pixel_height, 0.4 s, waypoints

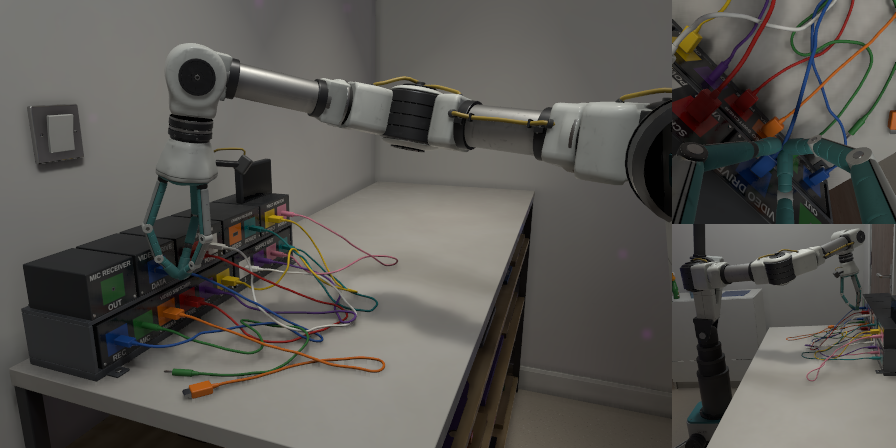R -240 271 778, -17 98 7, -10 5 -99, 0, tips 0 -10 199, 4 2 200, -3 3 199. Base. Camera 393, 0 25 97, 100 1 0

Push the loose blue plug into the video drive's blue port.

R175269122500500501533t500522491i471483484m527483486 B500500500
